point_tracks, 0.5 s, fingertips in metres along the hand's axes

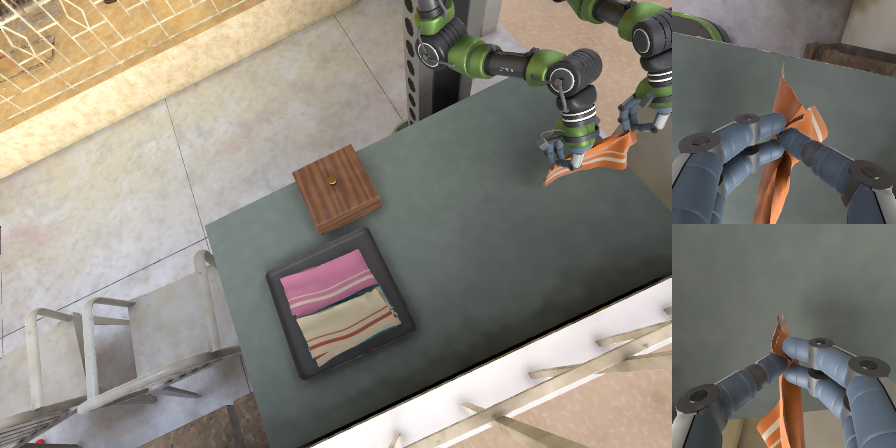R 537 -154 939, 20 38 90, -34 -84 43, 0, tips 0 -6 142, 12 8 144, -12 7 145. L 715 -237 935, 19 38 90, 47 77 -43, 0, tips 0 6 142, 12 -7 145, -12 -7 144. Base. Camera 1081, -20 -38 -90
0: (575.5, 129.6, 0.831)
1: (560.2, 162.4, 0.935)
2: (555.3, 156.0, 0.944)
3 thumb: (0.000, -0.006, 0.142)
4 index: (0.012, 0.008, 0.144)
5 middle: (-0.012, 0.007, 0.145)
10: (661.0, 89.9, 0.826)
11: (636.2, 127.1, 0.930)
12: (629.6, 121.6, 0.939)
13 thumb: (0.000, 0.006, 0.142)
14 index: (0.012, -0.007, 0.145)
15 middle: (-0.012, -0.007, 0.144)
base: (0.000, 0.000, 0.000)

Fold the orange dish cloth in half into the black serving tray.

0: (575.1, 129.9, 0.831)
1: (559.8, 162.6, 0.935)
2: (555.0, 156.2, 0.944)
3 thumb: (0.000, 0.008, 0.135)
4 index: (0.012, -0.003, 0.140)
5 middle: (-0.012, -0.005, 0.139)
10: (660.6, 90.1, 0.826)
11: (635.9, 127.3, 0.930)
12: (629.3, 121.8, 0.939)
13 thumb: (0.000, -0.006, 0.135)
14 index: (0.012, 0.004, 0.139)
15 middle: (-0.012, 0.003, 0.139)
base: (0.004, -0.053, 0.002)
